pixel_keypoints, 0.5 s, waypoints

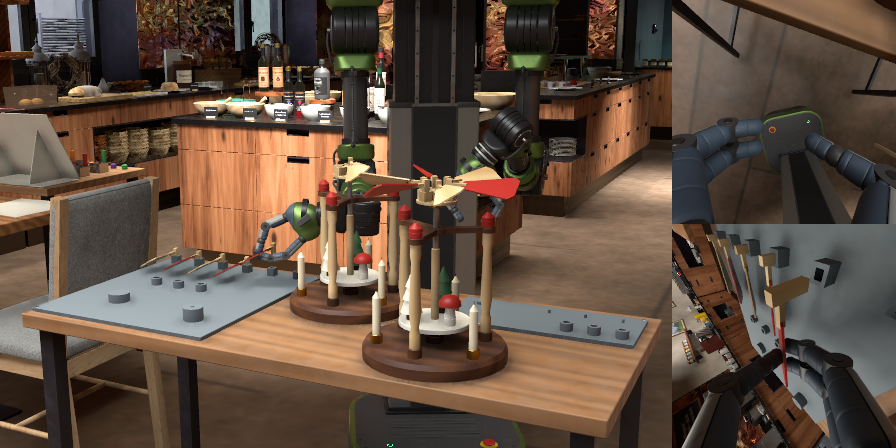R -161 61 1977, -80 60 4, 60 80 -2, 0, tips 0 -8 144, 12 6 147, -12 6 146. L 313 -1 2067, -8 99 7, -96 -9 28, 40, tips 0 29 129, 12 -28 131, -12 -28 130. Base. Camera 539, -1 -98 -21

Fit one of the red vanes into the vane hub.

R492352465458417453465424456t500517491i500486493m500487494 L639420500620496500649500500t500500500i500500500m500500500
